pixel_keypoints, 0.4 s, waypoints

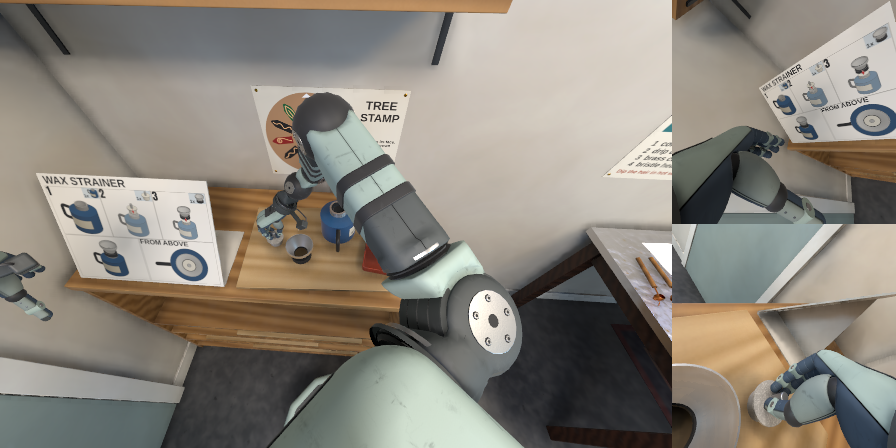R -187 34 733, 0 61 79, -99 12 -9, 7, tips 13 28 104, 17 47 106, 3 48 106, -11 43 103. L -458 103 376, 0 61 79, 69 57 -44, 81, tips 13 10 103, 18 -89 104, 3 -89 105, -11 -90 102. Base. Head -44 52. Camera 660, 0 -61 -79

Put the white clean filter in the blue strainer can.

R428476500440515500433516501t501513495i500492496m501495498r500499500 L121537500 B500500500
